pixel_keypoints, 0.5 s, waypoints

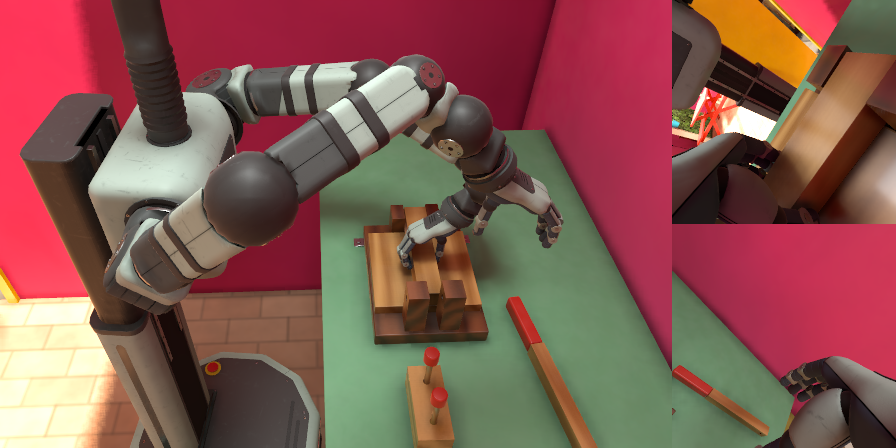R 240 8 774, 0 71 71, 100 3 -3, 73, tips 13 -4 105, 18 81 106, 3 83 105, -10 83 102. L 170 66 1110, 2 80 60, 100 -2 -1, 42, tips 13 -13 105, 18 -68 106, 4 -68 105, -11 -67 102. Base. Camera 892, -1 -72 -70

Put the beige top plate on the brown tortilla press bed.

R718509587672589580716587586t500511500i500490500m500490500r500490500 L589475500606549500565550501t500510500i500491500m500490500r500490500 B500500500
